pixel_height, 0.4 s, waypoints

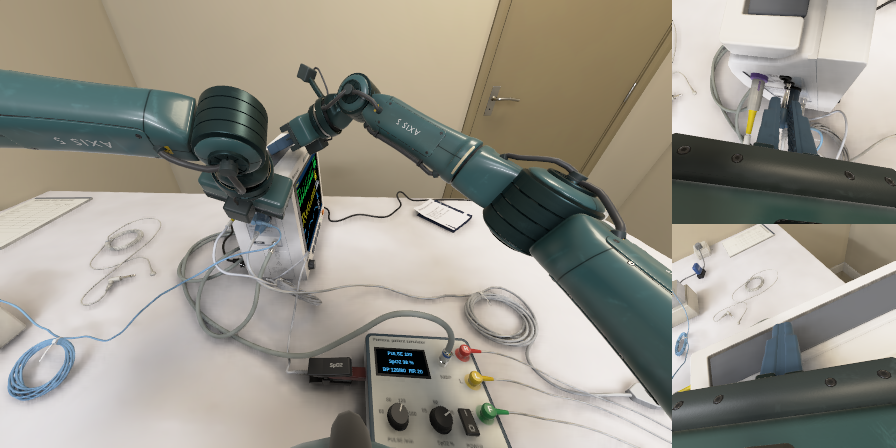R -131 146 504, -82 48 31, 35 0 94, 0. L -140 216 351, -20 79 58, 95 31 -8, 10. Base. Camera 422, 0 56 83, 100 0 0

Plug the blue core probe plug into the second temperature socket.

R275154261498501496501 L258209205501501500490 B500500500
